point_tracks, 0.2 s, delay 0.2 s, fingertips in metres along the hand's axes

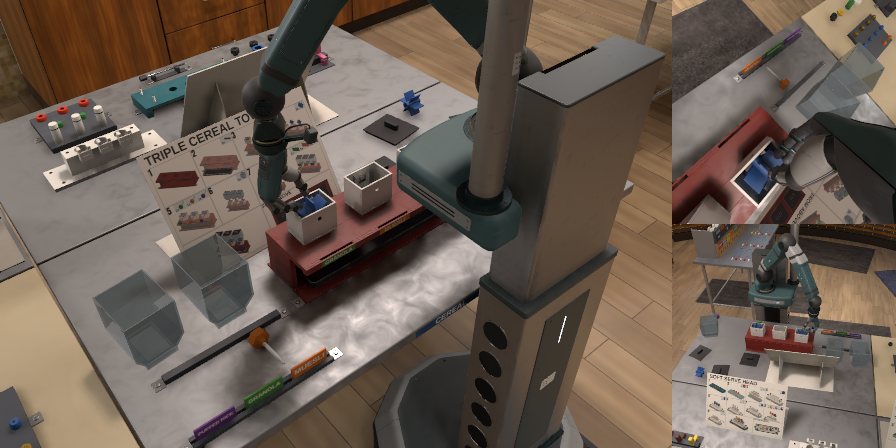R -72 -52 1274, 52 32 80, -56 83 3, 14, tips 15 33 125, 22 61 126, 4 65 125. Base. Camera 1811, -4 -75 -66
0: (261.6, 174.0, 1.179)
1: (303.2, 189.7, 1.274)
2: (293.6, 204.1, 1.275)
3 thumb: (0.015, 0.033, 0.125)
4 index: (0.022, 0.061, 0.126)
5 middle: (0.004, 0.065, 0.125)
base: (0.000, 0.000, 0.000)

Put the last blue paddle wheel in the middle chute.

0: (257.6, 155.1, 1.149)
1: (300.1, 173.1, 1.244)
2: (290.9, 187.0, 1.245)
3 thumb: (0.015, 0.034, 0.125)
4 index: (0.022, 0.060, 0.126)
5 middle: (0.004, 0.062, 0.126)
